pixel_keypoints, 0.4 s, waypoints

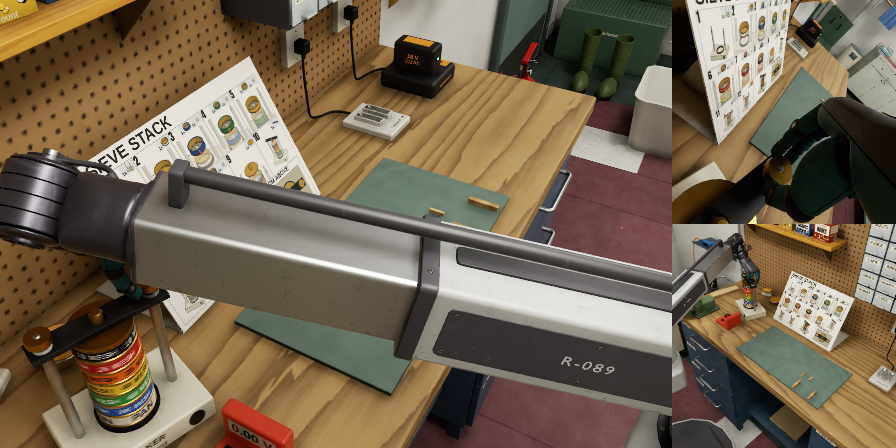R -231 66 788, -1 77 64, 46 -57 68, 24, tips 14 27 122, 24 66 122, 6 67 123, -8 28 65, -17 31 56. Base. Camera 794, 0 -77 -64

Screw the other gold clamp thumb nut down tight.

R291462501301600496319559504t501498500i500503500m500501500r500500499l500500500 B500501500
